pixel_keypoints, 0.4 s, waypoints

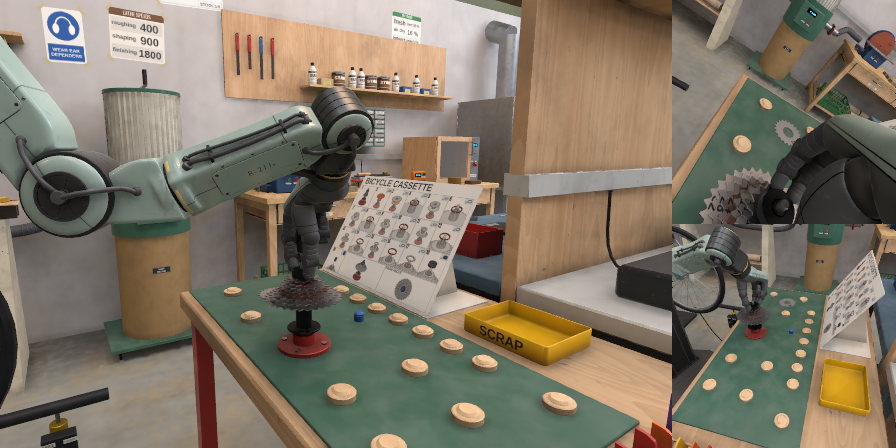R -53 69 719, 0 98 18, -35 -17 92, 34, tips 20 30 148, 31 84 150, 8 82 150, -13 51 68. Base. Camera 340, 0 -98 -18

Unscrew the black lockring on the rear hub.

R466455500464569486469553510t500493500i499509500m500509500r500498506 B500500500
